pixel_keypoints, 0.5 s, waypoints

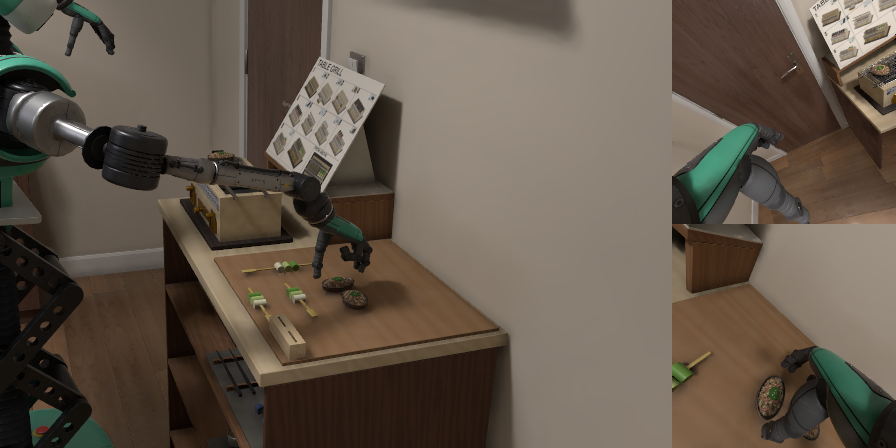R 6 92 1640, -5 93 35, 87 -13 48, 84, tips 15 -3 124, 24 96 126, 7 96 125, -10 40 66, -21 39 60. L -681 -478 2195, -4 94 34, -85 15 -51, 96, tips 15 12 123, 21 -106 124, 4 -106 125, -13 -107 122, -28 -104 102. Base. Camera 1525, 5 -94 -34

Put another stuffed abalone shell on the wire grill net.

R504506507478592506524579508t500500500i500500500m500500500r500500499l500500499 L252175500234242500276240500 B501500500
